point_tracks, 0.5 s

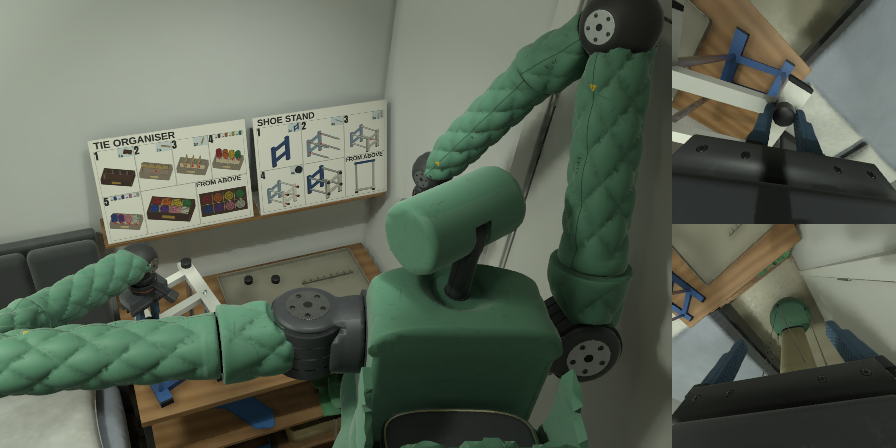R 192 49 1527, -7 77 64, 100 3 7, 110. L -471 244 1655, -7 77 64, -62 47 -63, 29. Base. Camera 1579, 7 -77 -64
0: (425.5, 203.6, 1.450)
1: (389.9, 243.5, 1.522)
2: (445.1, 244.9, 1.531)
10: (142.5, 286.3, 1.578)
11: (140.3, 325.3, 1.639)
12: (155.8, 314.5, 1.670)
base: (0.000, 0.000, 0.000)

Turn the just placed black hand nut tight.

0: (425.5, 203.5, 1.450)
1: (390.0, 243.5, 1.522)
2: (445.2, 244.9, 1.531)
10: (142.3, 286.3, 1.578)
11: (135.9, 320.2, 1.651)
12: (160.2, 319.4, 1.658)
